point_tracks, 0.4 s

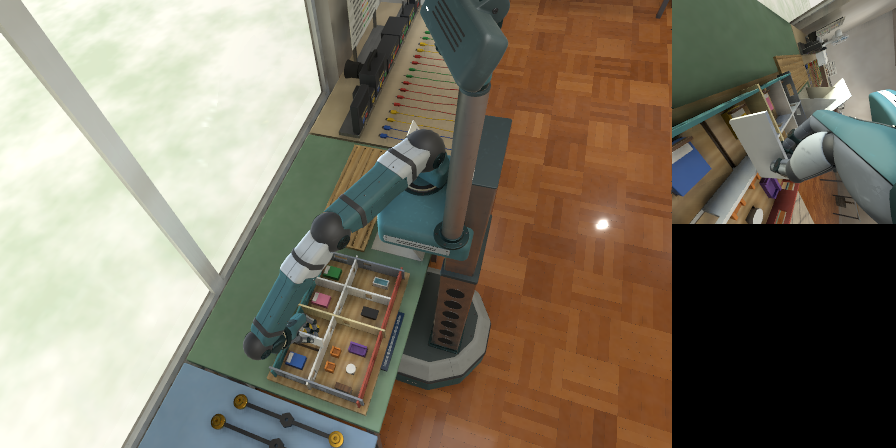R -74 343 1353, 52 58 63, 29 -81 51, 0, tips 15 39 124, 21 55 126, 5 55 125. Base. Camera 2203, -12 -56 -82
0: (287.3, 318.4, 1.278)
1: (309.5, 339.3, 1.348)
2: (311.6, 333.0, 1.358)
3: (0.015, 0.039, 0.124)
4: (0.021, 0.055, 0.126)
5: (0.005, 0.055, 0.125)
base: (0.000, 0.000, 0.000)

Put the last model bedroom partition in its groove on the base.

0: (280.3, 316.9, 1.279)
1: (304.2, 337.3, 1.347)
2: (306.4, 331.1, 1.357)
3: (0.019, 0.062, 0.114)
4: (0.020, 0.041, 0.120)
5: (0.004, 0.047, 0.121)
base: (0.000, 0.000, 0.001)
